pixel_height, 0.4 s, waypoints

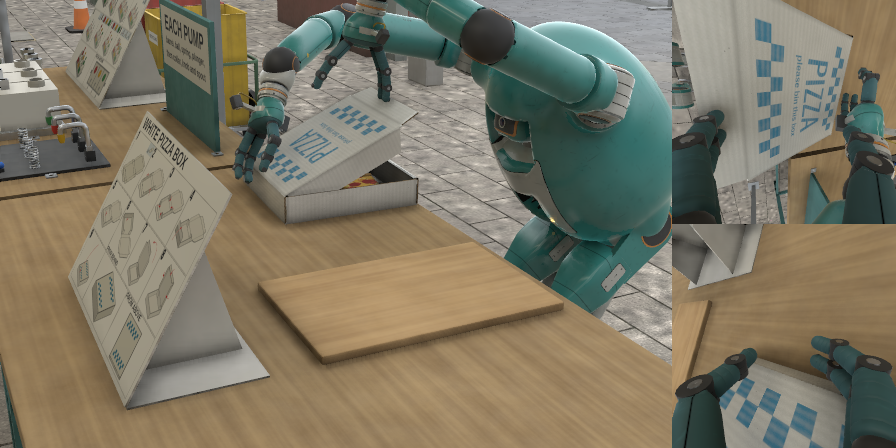R -159 570 1710, -20 73 -66, -56 46 68, 59, tips 0 -39 145, 12 38 146, -12 37 147. L 31 437 1821, -23 97 -9, -90 -24 -37, 126, tips 0 75 145, 12 -73 147, -12 -74 147. Base. Camera 647, 0 37 93, 100 0 0

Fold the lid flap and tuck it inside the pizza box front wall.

R256168076500500500499i500500500m500500500 L362115151500500500500t500500500i500498499m500499500
